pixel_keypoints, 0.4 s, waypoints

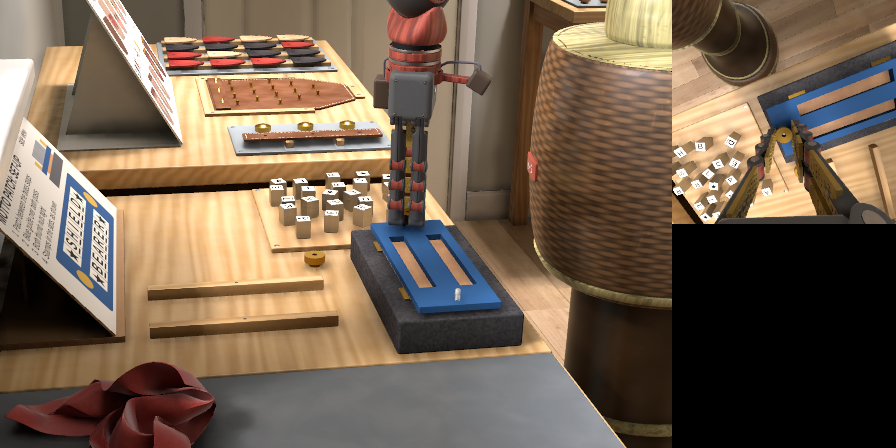R 91 -23 1411, -2 93 36, -15 35 -92, 24. Camera 555, 1 -93 -36

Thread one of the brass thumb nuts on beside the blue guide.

R576335500585468492559476508
